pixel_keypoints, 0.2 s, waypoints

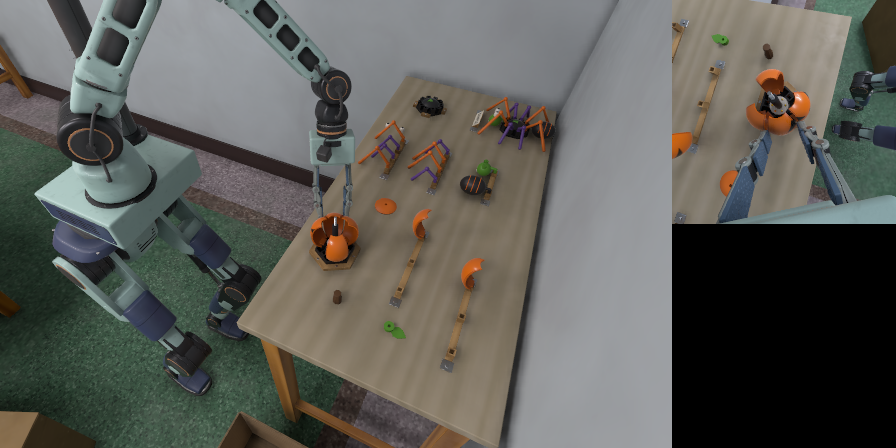R -7 -37 921, 1 86 52, -100 5 -6, 47. Base. Camera 1569, 1 -65 -76

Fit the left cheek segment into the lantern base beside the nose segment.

R495404500513474500479476499
